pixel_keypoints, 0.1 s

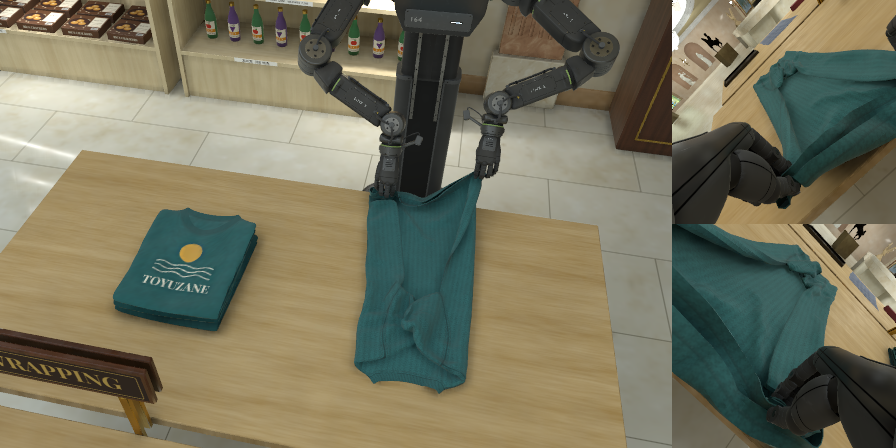R 159 -94 1807, 0 61 79, -15 78 -61, 3, tips 13 30 105, 17 45 106, 4 46 106, -10 48 103, -23 41 92. L 402 -139 1747, -1 70 71, 25 -69 68, 0, tips 13 -34 105, 18 -43 106, 4 -40 106, -11 -38 102, -23 -40 92. Base. Camera 2055, 1 -70 -71

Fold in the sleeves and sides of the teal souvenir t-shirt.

R556409499553448497553454500t499506500i500494498m500495500r500494500l500499500 L648374500t505463478i496522488m500511494r500500500l500500500 B500500500
